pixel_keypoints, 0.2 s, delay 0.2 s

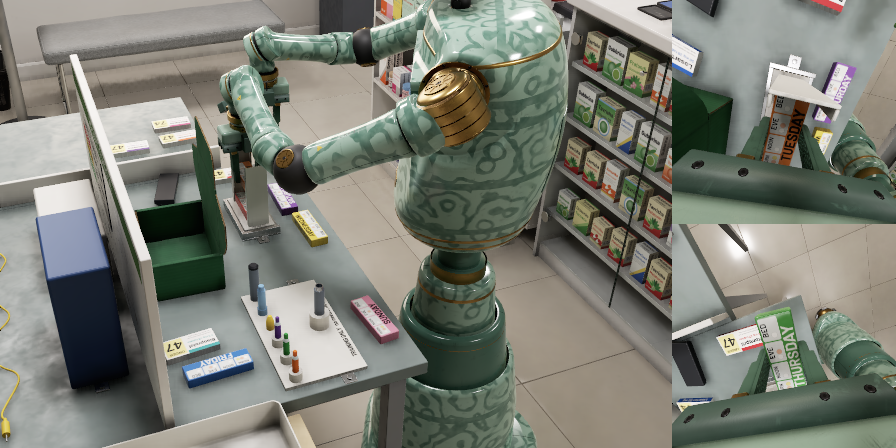R -170 -233 1997, -1 84 55, 97 -13 21, 39. L -195 -110 1817, 0 84 55, 93 -21 31, 39. Base. Camera 1023, 1 -84 -55

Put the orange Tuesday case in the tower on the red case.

R428288500420358500439354499 L410385516417454512409456519
